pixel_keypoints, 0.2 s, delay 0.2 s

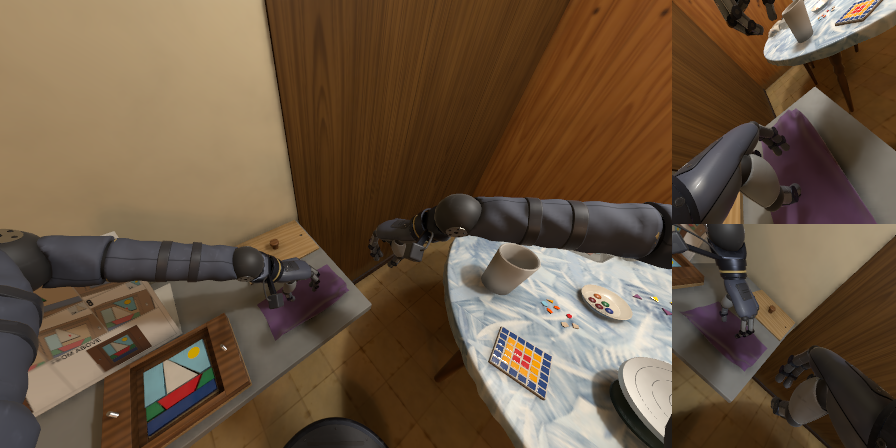R 121 86 557, 0 73 68, -72 -47 51, 21, tips 15 29 124, 24 65 125, 6 64 125, -10 40 66, -22 39 60. L -96 194 642, 0 73 68, -82 39 -42, 50, tips 15 -14 124, 24 -79 125, 6 -80 125, -10 -40 66, -21 -39 59. Base. Camera 616, 0 -73 -68

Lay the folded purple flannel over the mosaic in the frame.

R556497500555558496540543503t500500500i500500500m500501500l500500500 L463569529457614525477595525t500500500i500500500r500500500l500500500 B500500500
